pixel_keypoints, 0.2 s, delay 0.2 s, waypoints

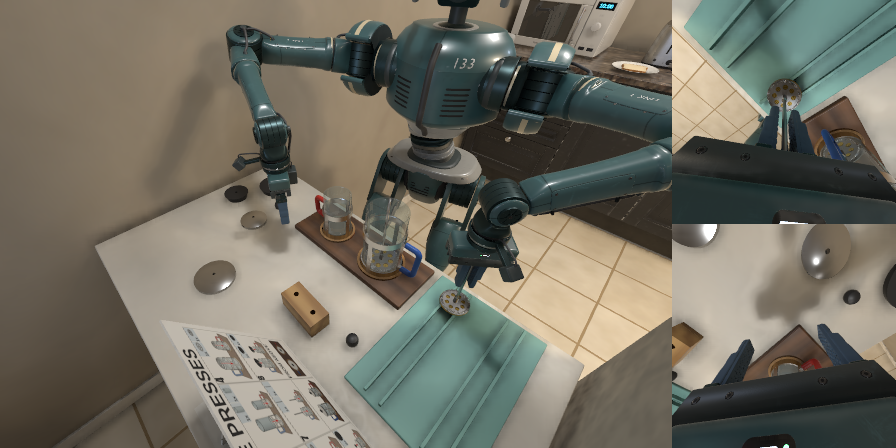R -139 -44 797, 1 73 68, -23 -66 71, 90. L 268 117 632, 1 73 69, -99 -8 9, 15. Base. Camera 1424, 0 -73 -68

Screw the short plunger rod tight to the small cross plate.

R440415501449494502444455501 L646522501625589485630576515 B500500500
